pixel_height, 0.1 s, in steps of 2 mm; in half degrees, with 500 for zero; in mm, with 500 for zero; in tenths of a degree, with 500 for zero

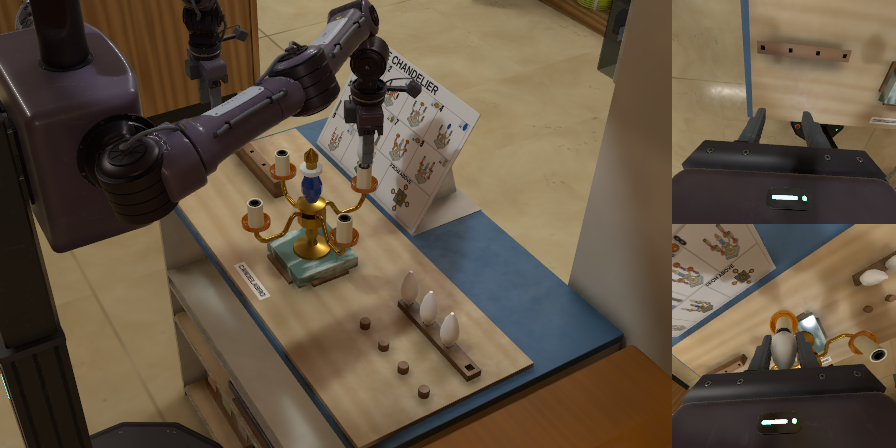R 70 986 1463, 0 100 0, 9 0 -100, 33. L -267 1012 1687, 0 100 0, 51 0 -86, 52. Base. Camera 2022, 1 62 78, 100 -1 0

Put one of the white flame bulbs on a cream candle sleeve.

R365151518500500500515 L209103505 B500500500
